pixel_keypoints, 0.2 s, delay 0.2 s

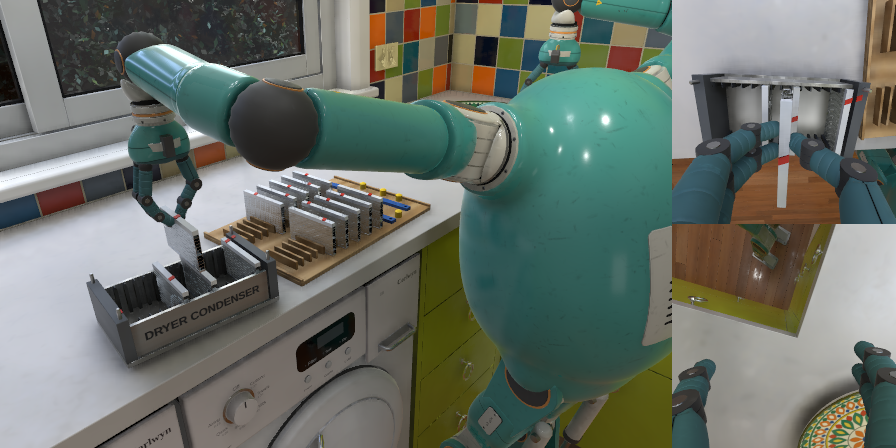R 527 -300 1289, 2 89 45, -90 -18 40, 126, tips 0 -75 146, 12 74 147, -12 74 147. L -259 -17 833, 4 90 42, 78 -29 55, 5, tips 0 12 145, 12 -10 146, -12 -10 147. Base. Camera 525, -3 -89 -45

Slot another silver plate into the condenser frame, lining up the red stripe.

R721240501746320500682312500 L325402531345507519333512523t500487494i500509496m500510495 B500500500
